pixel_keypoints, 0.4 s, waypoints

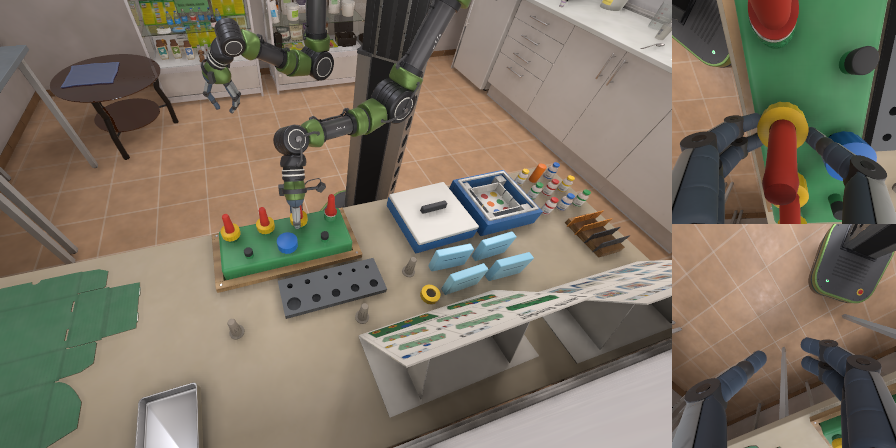R -384 -408 1086, -4 63 78, 99 14 -6, 37, tips 0 -28 146, 12 27 147, -12 26 147. L -117 -21 937, -4 62 78, 12 78 -61, 42, tips 0 30 145, 12 -32 147, -12 -28 146. Base. Camera 814, 4 -63 -78

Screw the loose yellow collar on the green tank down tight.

R380271500380322500398324500t500499500i500500500m500500500 L459446501460497504462480495t500488497i500515497m500506499 B500500500
